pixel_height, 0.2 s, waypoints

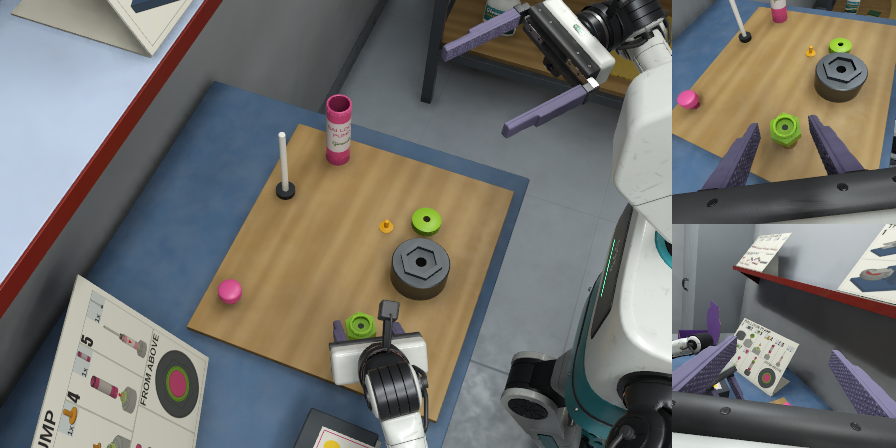R 199 779 726, -86 7 -50, -50 -11 86, 128. L 57 1130 553, -10 72 69, 99 0 14, 68. Base. Camera 1239, 1 84 55, 100 -1 0

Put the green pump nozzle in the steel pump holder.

R480087460 L359322084 B500500500
